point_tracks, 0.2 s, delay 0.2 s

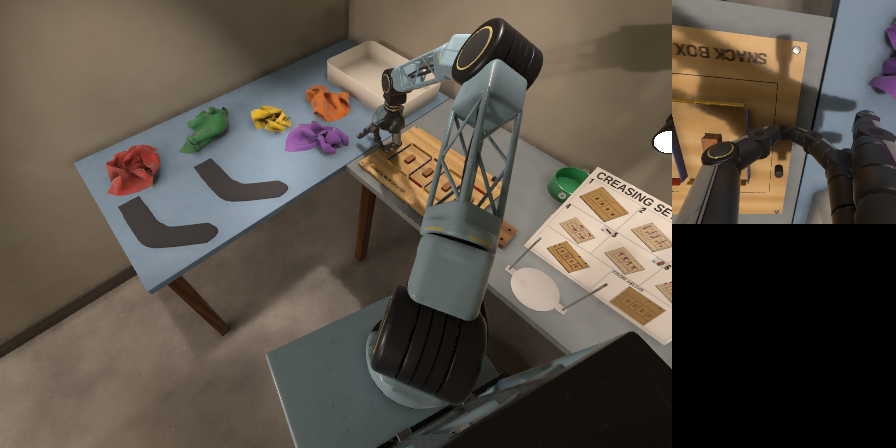R 185 -304 1255, -3 52 86, -69 -63 35, 8, tips 0 -17 175, 30 101 174, 0 15 177, -30 94 176. Base. Head -25 56. Camera 923, 0 -55 -83
0: (388.4, 119.8, 1.152)
1: (385.7, 146.3, 1.250)
2: (380.3, 142.3, 1.260)
3: (0.000, -0.017, 0.175)
4: (0.030, 0.101, 0.174)
5: (0.000, 0.015, 0.177)
6: (-0.030, 0.094, 0.176)
base: (0.000, 0.000, 0.000)
head: (-0.437, 0.983)

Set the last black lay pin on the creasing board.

0: (388.1, 121.6, 1.159)
1: (384.7, 147.2, 1.258)
2: (380.9, 144.4, 1.265)
3: (0.000, -0.005, 0.170)
4: (0.030, 0.107, 0.170)
5: (0.000, -0.004, 0.169)
6: (-0.030, 0.095, 0.176)
